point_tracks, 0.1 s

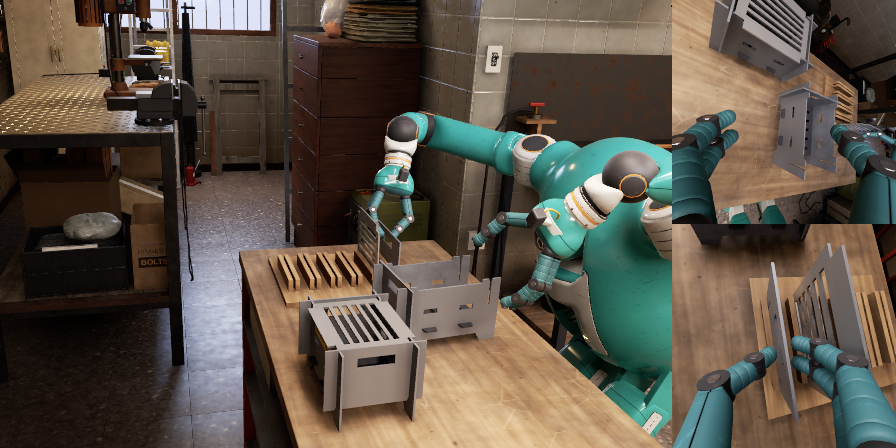R 111 18 1431, -17 97 -18, -96 -20 -21, 14, tips 0 -16 145, 12 15 147, -12 15 147. L 249 69 1004, -65 57 50, -29 -80 53, 99, tips 0 59 146, 12 -58 146, -12 -57 147. Base. Camera 571, 3 -95 -32
0: (393.8, 179.0, 1.452)
1: (392.7, 232.9, 1.434)
2: (378.1, 229.7, 1.427)
3: (0.000, -0.016, 0.145)
4: (0.012, 0.015, 0.147)
5: (-0.012, 0.015, 0.147)
10: (560.3, 223.6, 0.944)
11: (480.5, 236.7, 1.036)
12: (513.0, 301.1, 0.973)
13: (0.000, 0.059, 0.146)
14: (0.012, -0.058, 0.146)
15: (-0.012, -0.057, 0.147)
base: (0.000, 0.000, 0.000)

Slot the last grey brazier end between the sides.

0: (394.7, 189.0, 1.449)
1: (393.6, 243.1, 1.431)
2: (379.0, 240.0, 1.424)
3: (0.000, -0.015, 0.145)
10: (560.3, 223.7, 0.944)
11: (480.4, 236.7, 1.036)
12: (513.0, 301.4, 0.973)
14: (0.012, -0.058, 0.147)
15: (-0.012, -0.058, 0.147)
